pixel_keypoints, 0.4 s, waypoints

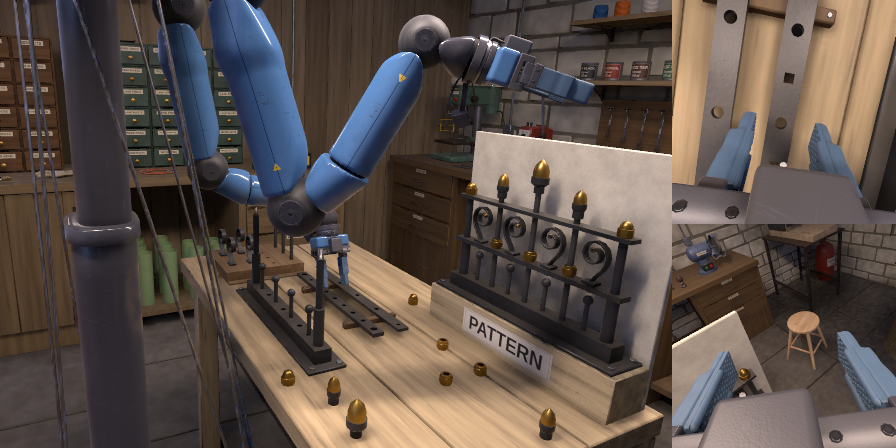R 339 -191 755, 94 34 -4, -13 25 -96, 94. L -4 154 1388, 13 99 -5, -89 9 -45, 50. Base. Camera 573, 3 -97 -25

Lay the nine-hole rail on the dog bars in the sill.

R653262500 L492545507486614508509609507 B500500500
